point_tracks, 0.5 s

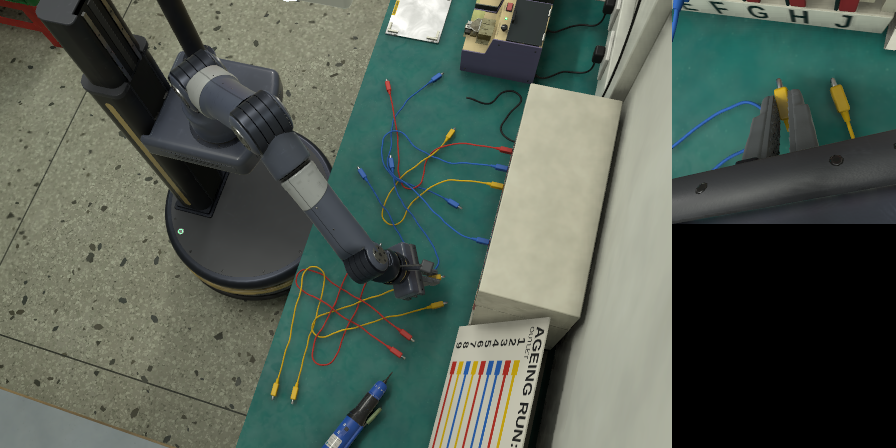R 211 117 1491, 68 19 71, 15 91 -38, 11. Base. Camera 2248, -11 -36 -92
0: (397.5, 268.7, 1.406)
1: (429.7, 269.7, 1.497)
2: (432.5, 282.9, 1.485)
base: (0.000, 0.000, 0.000)

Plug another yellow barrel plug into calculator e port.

0: (419.3, 220.9, 1.383)
1: (452.6, 235.1, 1.466)
2: (452.3, 243.8, 1.459)
